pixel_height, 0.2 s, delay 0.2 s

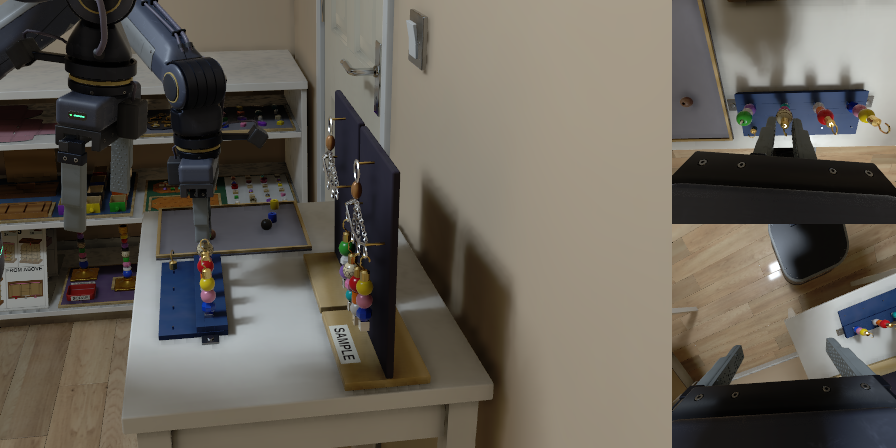R -251 326 855, -12 99 0, 14 2 99, 110. L -197 501 1185, 0 100 0, 5 0 -100, 21. Base. Camera 594, 0 38 92, 100 0 0

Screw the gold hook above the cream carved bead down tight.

R098198268 L202229093500455500500 B500500500
